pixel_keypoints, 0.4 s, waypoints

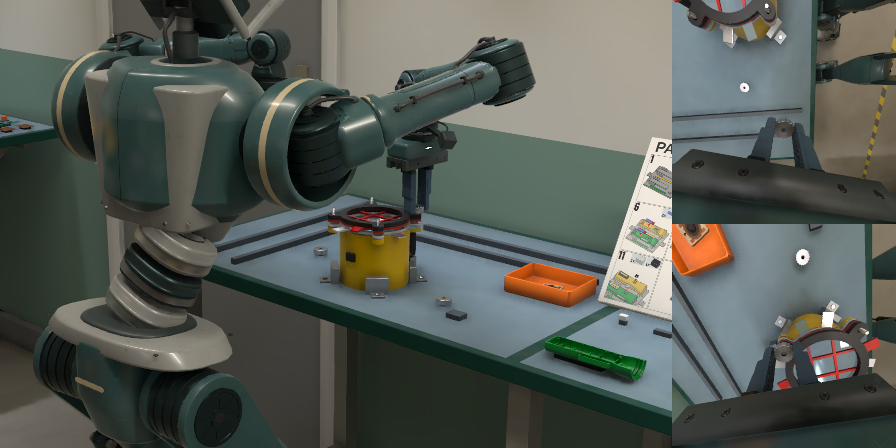R 142 -34 1977, 0 96 29, -71 20 -68, 25. L -121 -114 2042, -1 96 28, -86 14 -49, 24. Base. Camera 659, 1 -96 -28

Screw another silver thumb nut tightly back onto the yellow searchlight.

R580371500580463507577476493 L433308500429407503438405497 B500500500
